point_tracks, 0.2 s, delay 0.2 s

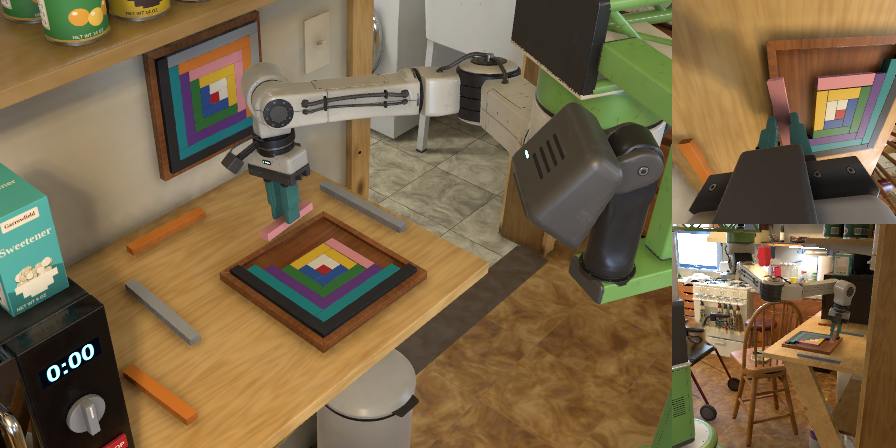R -86 -20 1456, 10 85 51, 79 24 -56, 19. Base. Camera 1921, 0 -80 -60
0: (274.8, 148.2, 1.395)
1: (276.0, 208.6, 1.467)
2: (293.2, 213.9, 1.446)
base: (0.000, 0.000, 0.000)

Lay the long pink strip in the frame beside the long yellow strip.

0: (287.4, 162.5, 1.380)
1: (295.7, 225.3, 1.443)
2: (303.8, 228.3, 1.430)
